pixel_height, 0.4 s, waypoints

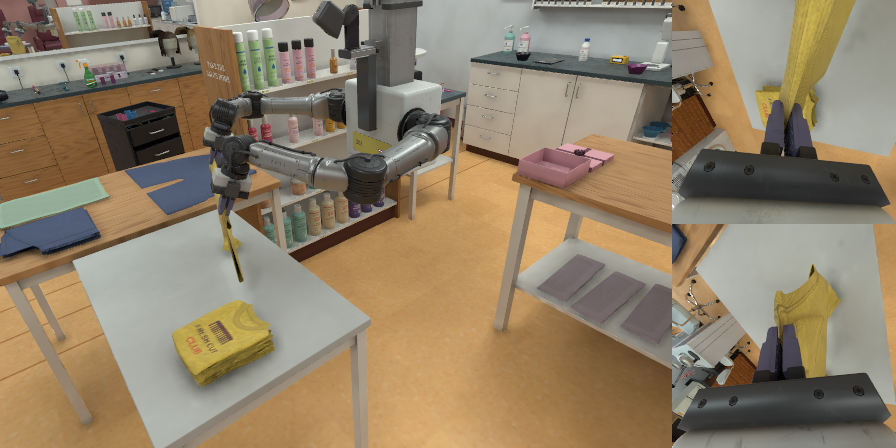R -450 531 1372, -39 91 -12, 87 40 29, 4. L -330 531 1008, -39 91 -13, 86 41 29, 6. Base. Camera 831, -3 51 86, 100 5 0

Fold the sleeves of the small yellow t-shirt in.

R206167278499500503497 L215217277498500502501 B500500500
